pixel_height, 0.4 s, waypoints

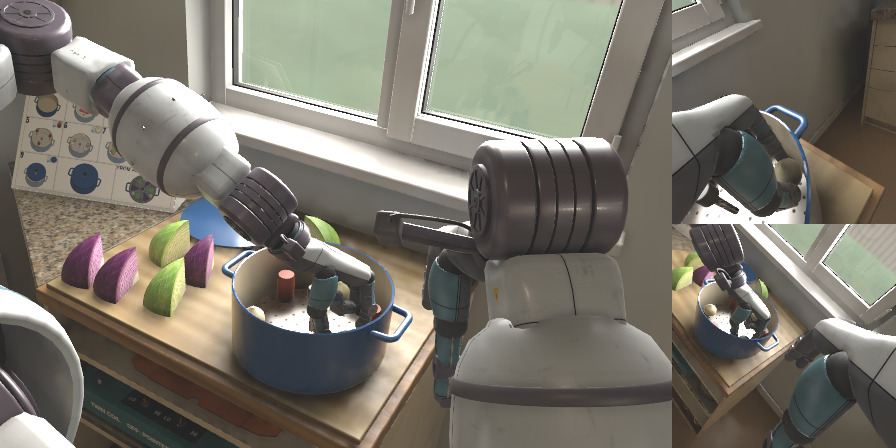R 143 377 462, 0 100 1, 11 -1 99, 119, tips 21 -14 152, 30 130 154, 6 130 154. L 62 571 689, 13 97 -22, -86 0 -52, 19, tips 22 -29 153, 23 -83 156, 9 -55 83. Base. Camera 672, 4 48 88, 100 -9 0

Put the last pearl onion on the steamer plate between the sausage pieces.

R441337295t500500500i500500500m500500500 L342349073501500499485t500497500i500503499m500500500 B500500500
